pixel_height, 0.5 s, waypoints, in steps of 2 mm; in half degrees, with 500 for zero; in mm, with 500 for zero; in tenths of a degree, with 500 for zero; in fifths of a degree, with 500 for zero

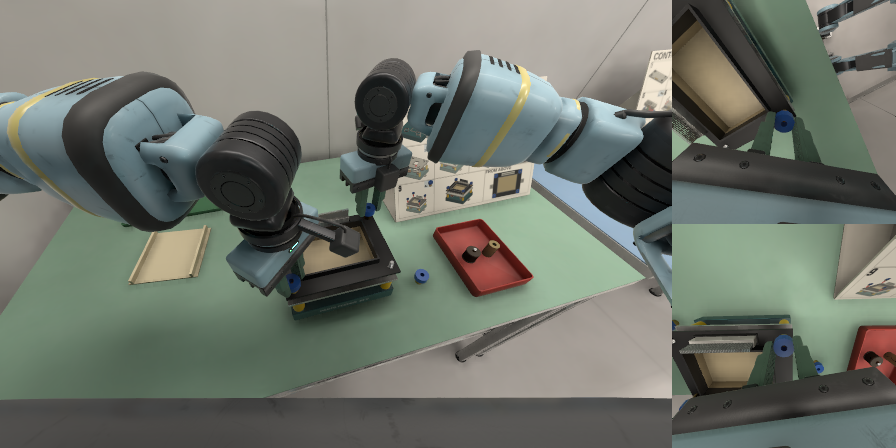R 65 327 334, 0 100 1, 89 0 45, 26. L -70 326 173, 0 100 1, -51 1 -86, 25. Base. Head 0 49. Camera 1337, 0 75 66, 100 0 0

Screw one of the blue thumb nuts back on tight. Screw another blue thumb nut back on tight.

R368206505500636501488 L290279505500636502489 B500500500
